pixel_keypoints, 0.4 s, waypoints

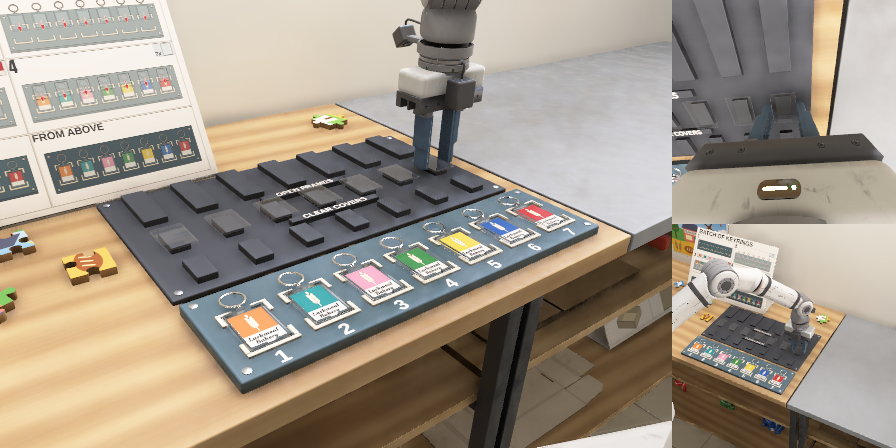R 133 -93 821, -2 88 47, 81 -26 52, 34. Camera 317, 2 -88 -47

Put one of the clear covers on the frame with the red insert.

R614249477590389480617378477
